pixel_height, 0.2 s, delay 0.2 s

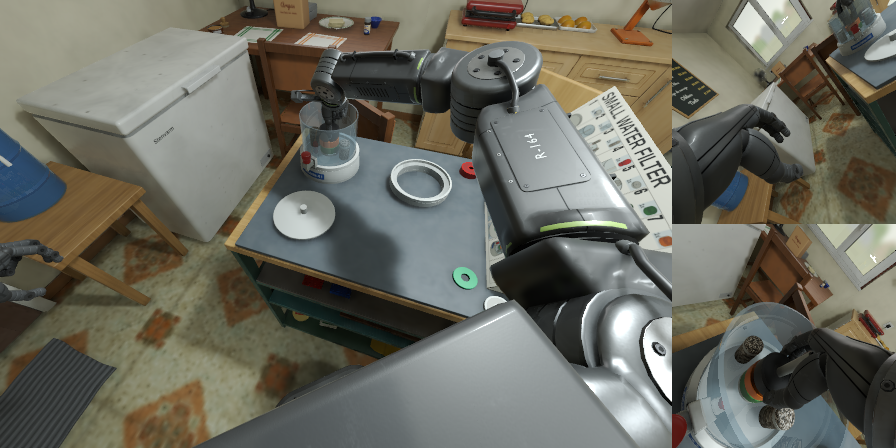R -15 401 620, 0 100 -1, 6 1 100, 46, tips 13 9 105, 20 68 105, 6 68 105, -8 35 47, -18 35 43. L -474 375 172, 1 95 31, -4 31 -95, 40, tips 13 -13 104, 20 -66 105, 5 -65 105, -8 -34 56, -18 -32 50. Base. Head -22 54. Camera 534, 0 81 59, 100 0 0

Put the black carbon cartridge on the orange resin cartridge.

R329128132500500500485t500515498i499492499m500493499r500500500l500500500 L042274159500500500501t500500500i500500500m499499501r500500500l500500500 B500500500
